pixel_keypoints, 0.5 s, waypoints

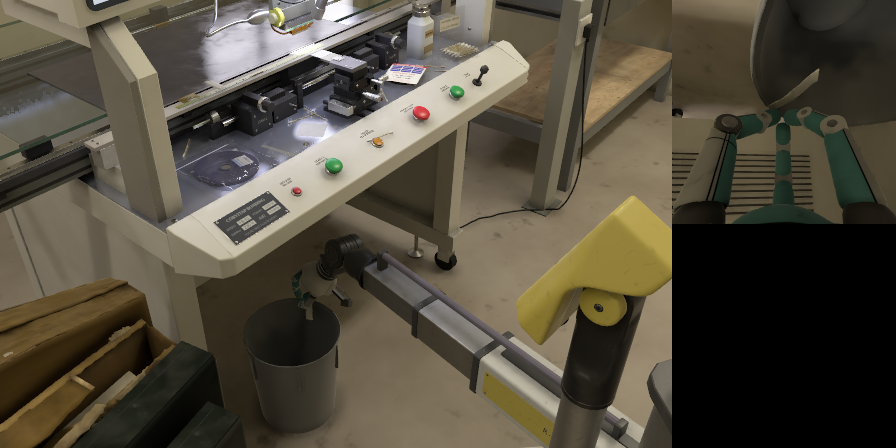R -87 186 1712, -43 51 75, -84 8 -54, 6, tips 0 -13 144, 9 4 144, -9 4 143. Camera 1432, -3 -82 -58

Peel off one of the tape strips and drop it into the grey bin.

R495574502478604501472606503t500515492i482490488m518491488
